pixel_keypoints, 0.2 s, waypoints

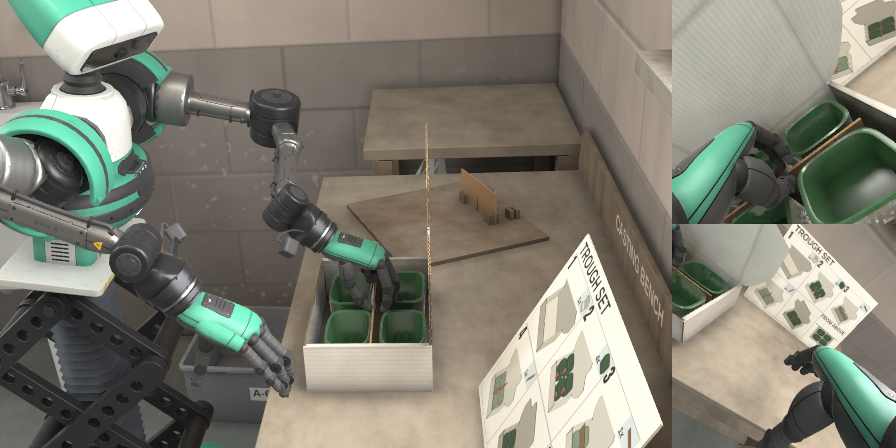R -123 201 1156, 6 90 43, 99 -2 -11, 96, tips 15 -12 123, 21 106 124, 4 106 125, -13 107 122, -28 104 102. L 67 134 1477, 27 89 38, -95 18 25, 12, tips 15 -34 124, 24 -60 125, 7 -61 125, -10 -40 64, -21 -39 59. Base. Camera 832, -6 -90 -43

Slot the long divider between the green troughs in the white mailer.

R395609500 L519508494530606494545601495t500500500i500500500m500500500r500500501l500500500
